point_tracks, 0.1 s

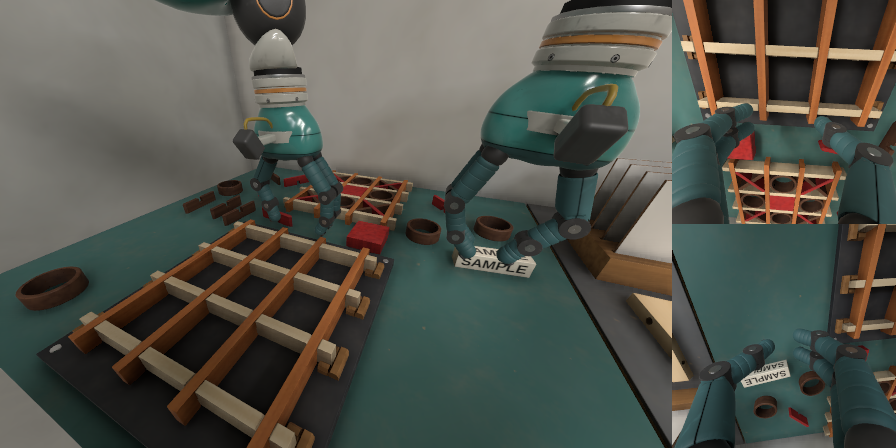R 155 20 241, -8 84 53, -91 -28 31, 20, tips 0 -19 145, 12 18 147, -12 18 147. L -56 -11 350, 4 87 49, -91 -16 38, 68, tips 0 43 145, 12 -42 147, -12 -42 147. Base. Head 10 30. Camera 1058, 0 -87 -50
0: (556.1, 114.4, 0.177)
1: (510.0, 249.4, 0.235)
2: (466.4, 237.1, 0.247)
3: (0.000, -0.019, 0.145)
4: (0.012, 0.018, 0.147)
5: (-0.012, 0.018, 0.147)
10: (285.1, 128.7, 0.291)
11: (272.8, 211.5, 0.366)
12: (323.7, 220.6, 0.333)
13: (0.000, 0.043, 0.145)
14: (0.012, -0.042, 0.147)
15: (-0.012, -0.042, 0.147)
base: (0.000, 0.000, 0.000)
head: (0.170, 0.525)

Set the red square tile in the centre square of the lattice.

0: (556.4, 114.0, 0.177)
1: (509.8, 249.0, 0.235)
2: (466.7, 236.8, 0.247)
10: (326.5, 127.1, 0.306)
11: (305.4, 206.1, 0.382)
12: (357.6, 215.3, 0.349)
